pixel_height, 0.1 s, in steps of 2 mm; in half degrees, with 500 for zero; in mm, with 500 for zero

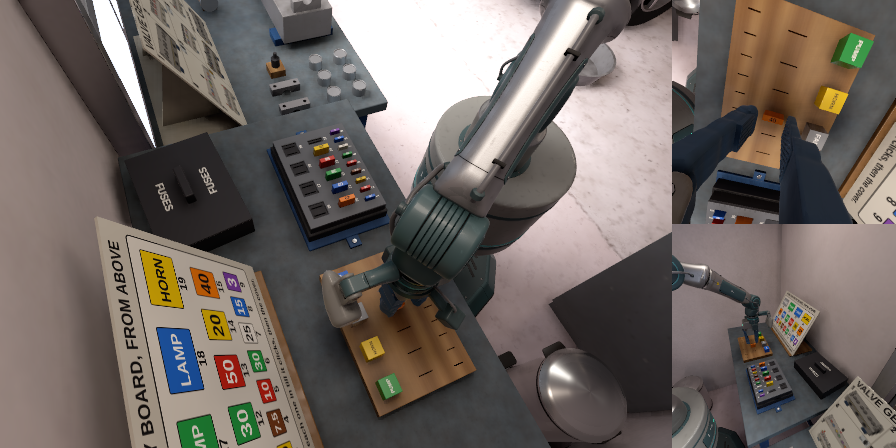R 129 599 188, 0 100 0, -92 0 -39, 34. Camera 1524, 6 88 48, 100 -7 0

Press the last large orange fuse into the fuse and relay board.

R389304461500500500500
